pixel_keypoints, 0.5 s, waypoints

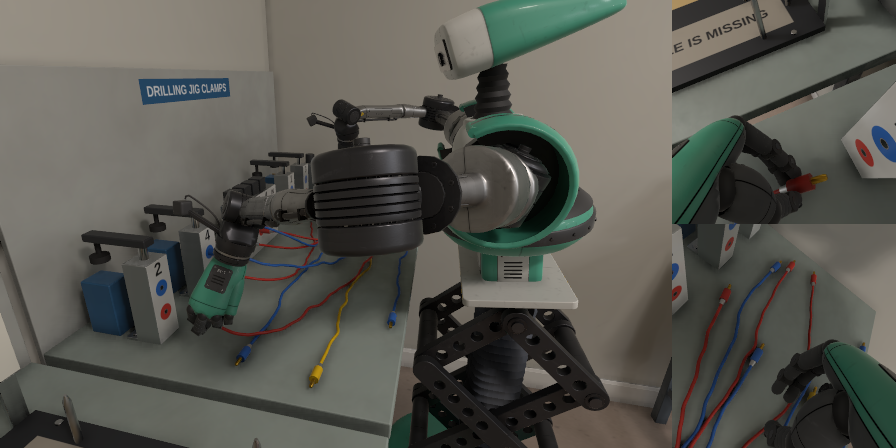R 18 -118 1176, -12 99 12, 26 -8 96, 25, tips 15 27 124, 24 67 125, 6 66 125, -10 40 66, -22 39 60. L -232 169 702, -25 65 72, 24 -68 69, 8, tips 14 -32 125, 25 -55 126, 10 -55 126, -10 -43 56, -22 -42 51. Base. Camera 1310, 0 -94 -35

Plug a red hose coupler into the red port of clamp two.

R510380500503440504507440497t500500500i500500500m500500500r500500500l500500500 L363589511365635506360648513t503475491i496514495m496511495r500500500l500500500 B500500500
